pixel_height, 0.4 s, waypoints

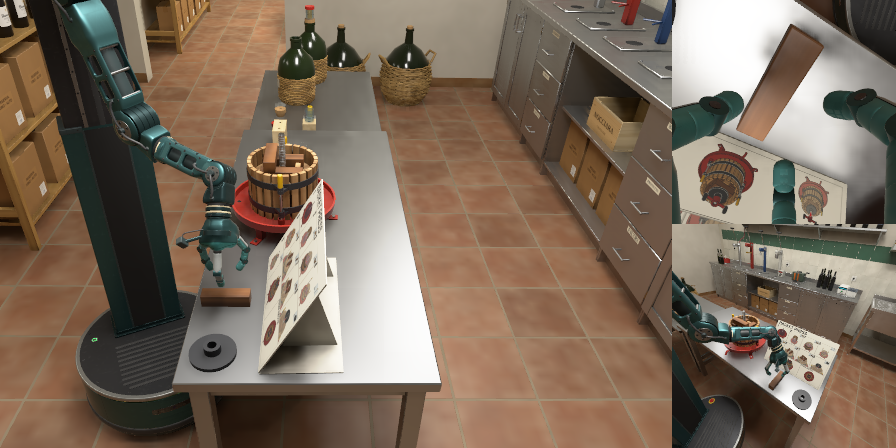R -264 884 1070, -1 100 0, -2 0 100, 66, tips 0 -42 152, 35 20 152, -36 21 152. Base. Camera 982, 1 57 82, 100 -2 0

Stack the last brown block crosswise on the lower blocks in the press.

R225291028499500500501t500500500i500500500m500500500 B500500500
